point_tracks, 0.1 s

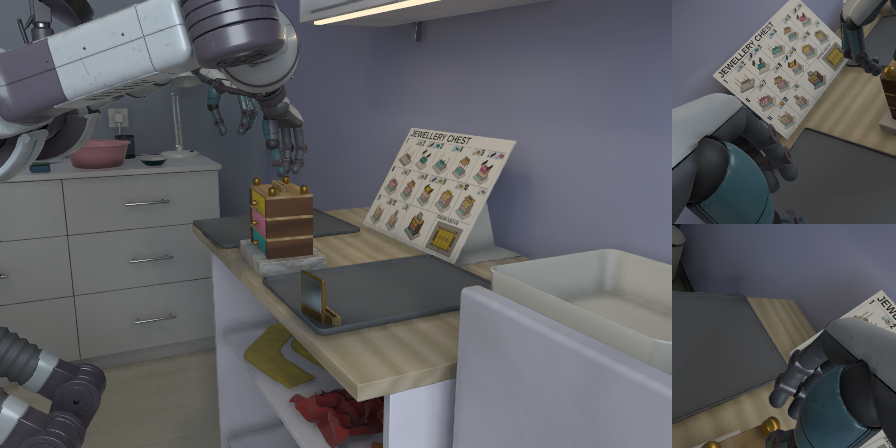R -114 -130 1362, 5 97 24, 45 -24 86, 21, tips 21 37 153, 34 79 155, 9 79 154. L -273 -254 1581, 5 97 23, -100 3 9, 28, tips 22 -34 153, 34 -83 155, 9 -82 154. Base. Camera 388, 0 -97 -23
0: (280.9, 112.0, 1.333)
1: (280.0, 167.0, 1.344)
2: (289.5, 164.1, 1.380)
3: (0.021, 0.037, 0.153)
4: (0.034, 0.079, 0.155)
5: (0.009, 0.079, 0.154)
10: (227.2, 80.1, 1.554)
11: (222.5, 127.2, 1.583)
12: (240.4, 126.4, 1.579)
13: (0.022, -0.034, 0.153)
14: (0.034, -0.083, 0.155)
15: (0.009, -0.082, 0.154)
base: (0.000, 0.000, 0.000)

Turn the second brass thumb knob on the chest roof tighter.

0: (280.5, 114.3, 1.334)
1: (279.6, 169.2, 1.345)
2: (289.1, 166.3, 1.381)
3: (0.021, 0.038, 0.153)
10: (227.2, 80.1, 1.554)
11: (222.4, 127.3, 1.583)
12: (240.4, 126.4, 1.579)
